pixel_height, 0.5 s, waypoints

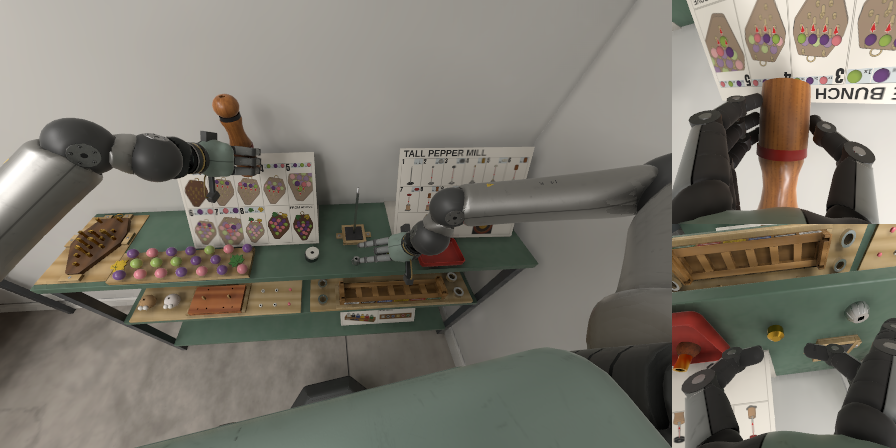R 174 583 385, -9 90 43, -100 -7 -6, 42, tips 0 -31 129, 23 103 129, 0 29 131, -23 101 131. L -242 333 515, 25 53 81, -96 0 29, 52, tips 0 36 145, 23 -32 146, 0 -34 146, -23 -30 147. Base. Camera 636, 0 76 65, 100 0 0

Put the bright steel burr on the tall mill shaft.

R357254060503478497499t500500500i500500500m500500500r500502498 L242157303500500500485t500472492i500515497m500517497r500512498 B500500500
